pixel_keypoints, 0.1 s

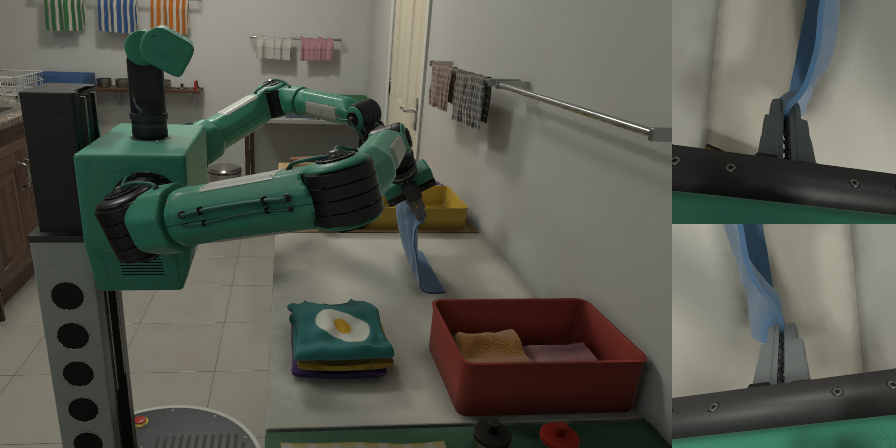R 190 -24 1267, 39 67 63, 89 -44 -8, 3. L 167 -100 1471, 46 89 4, -89 45 8, 3. Base. Camera 610, 3 -94 -34

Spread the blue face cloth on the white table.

R554438504564500503576493503 L532392504546458503556450503 B500500500
